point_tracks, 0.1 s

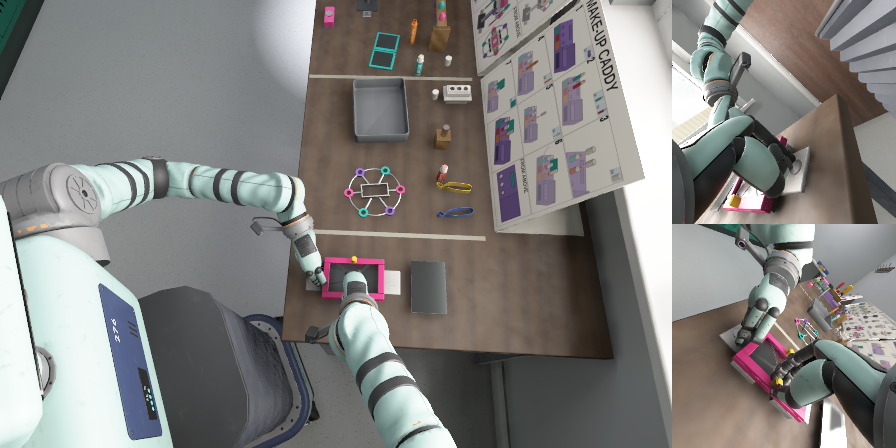R 34 142 812, 4 37 93, 5 -93 37, 2, tips 12 32 103, 21 46 106, 4 46 105. L -39 122 854, 23 68 70, -40 -59 70, 0, tips 18 -37 67, 14 -41 105, 5 -37 62. Base. Camera 850, -4 -37 -93
0: (351.5, 279.1, 0.701)
1: (351.5, 298.9, 0.808)
2: (351.9, 288.1, 0.816)
3: (0.012, 0.032, 0.103)
4: (0.021, 0.046, 0.106)
5: (0.004, 0.046, 0.105)
10: (300.1, 244.2, 0.771)
11: (314.7, 277.6, 0.862)
12: (318.1, 284.1, 0.847)
13: (0.018, -0.037, 0.067)
14: (0.014, -0.041, 0.105)
15: (0.005, -0.037, 0.062)
base: (0.000, 0.000, 0.000)

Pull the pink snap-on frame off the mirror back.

0: (352.5, 277.7, 0.695)
1: (352.3, 297.5, 0.802)
2: (352.7, 287.5, 0.810)
3: (0.015, 0.046, 0.098)
4: (0.018, 0.037, 0.102)
5: (0.005, 0.039, 0.101)
10: (301.4, 247.3, 0.783)
11: (315.2, 279.2, 0.875)
12: (318.6, 285.7, 0.861)
14: (0.014, -0.039, 0.103)
